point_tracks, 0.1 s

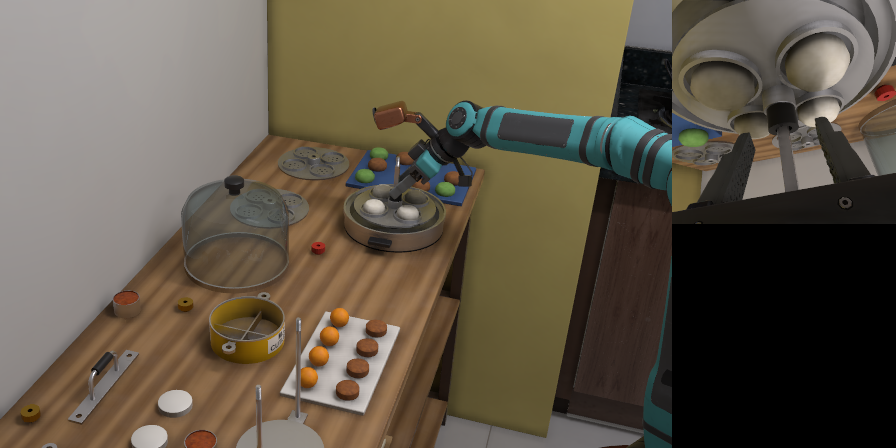R 140 -84 1964, -63 54 55, -31 47 -82, 57. Camera 1019, 3 -86 -50
0: (435.9, 153.0, 1.898)
1: (402.5, 177.4, 1.996)
2: (393.8, 192.6, 1.932)

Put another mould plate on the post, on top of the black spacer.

0: (435.8, 128.6, 1.876)
1: (402.3, 154.7, 1.974)
2: (393.4, 169.3, 1.911)
